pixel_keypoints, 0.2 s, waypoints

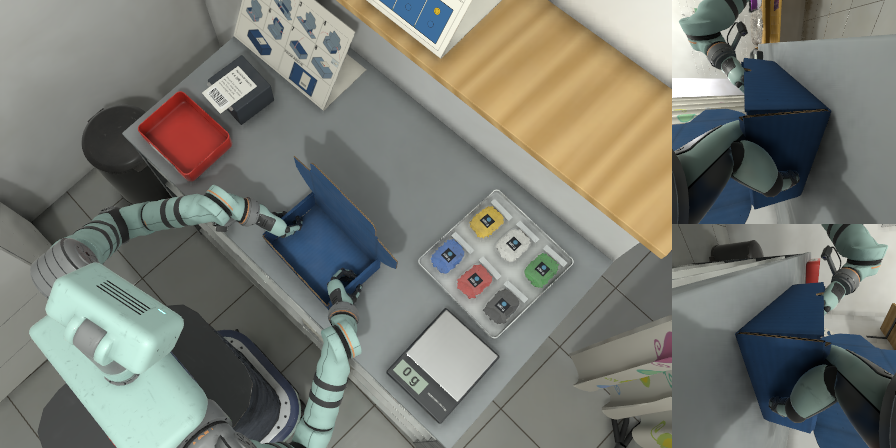R 41 136 1516, 55 -21 81, -59 -78 20, 12, tips 9 27 103, 18 51 104, 3 51 105. L -102 -10 1572, 50 -21 84, -74 -60 29, 6, tips 10 -28 103, 17 -46 103, 3 -47 104. Base. Camera 1511, -3 -32 -95

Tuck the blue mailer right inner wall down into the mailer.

R488612502520592502515582501t506528487i499486494m501489495 L425509503454488501459495502t505472487i499512495m501510496 B500500500
